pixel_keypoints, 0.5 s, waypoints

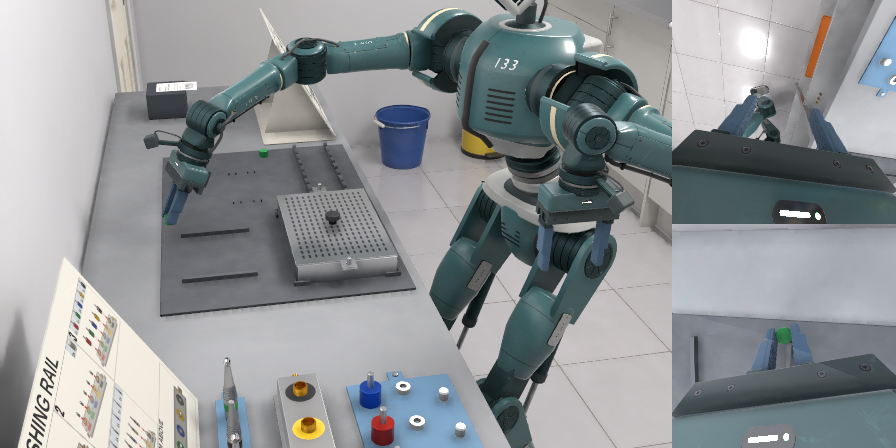R -332 -18 1616, -39 89 25, -43 -41 80, 21. L 357 53 1226, 1 89 46, -99 8 -14, 75. Base. Camera 785, -1 -89 -46

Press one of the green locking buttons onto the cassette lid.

R393370458373460461369451456 L742443500 B500500500
